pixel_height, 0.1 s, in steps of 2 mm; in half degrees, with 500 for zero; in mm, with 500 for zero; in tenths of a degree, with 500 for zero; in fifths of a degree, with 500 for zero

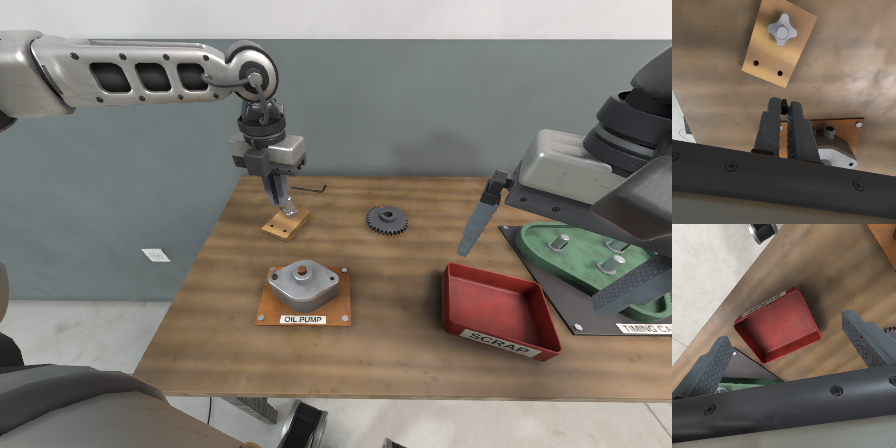R 194 193 135, 0 100 0, -83 -1 55, 110. L -110 277 356, 0 100 0, 96 0 -29, 9. Base. Head 19 44. Camera 1210, 0 70 72, 100 0 0

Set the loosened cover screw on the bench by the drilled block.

R530268509 L278203457500540500491 B500500500
